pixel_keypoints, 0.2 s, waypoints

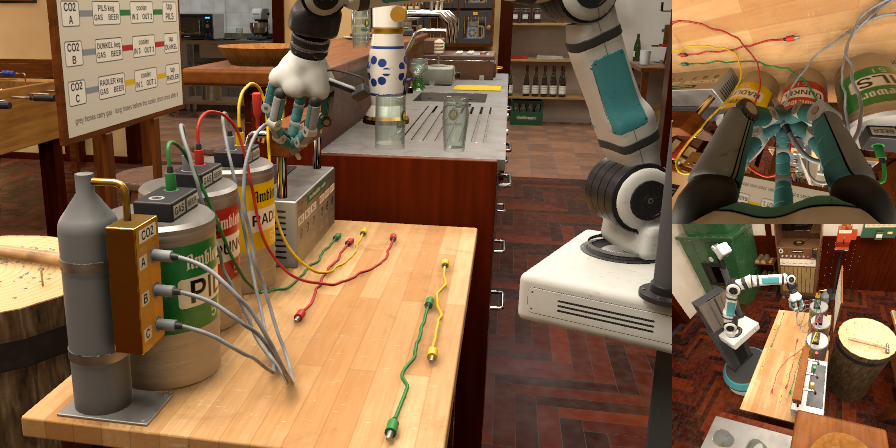R -74 -140 1285, -21 83 52, -95 -5 -30, 11, tips 0 -13 143, 12 -4 143, 10 10 143, -9 10 143, -11 -4 143. Base. Camera 547, 0 -96 -27

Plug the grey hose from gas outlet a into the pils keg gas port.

R454246466440354463428349466t500507496i488504493m490490492r510491493l513504492 B500500500
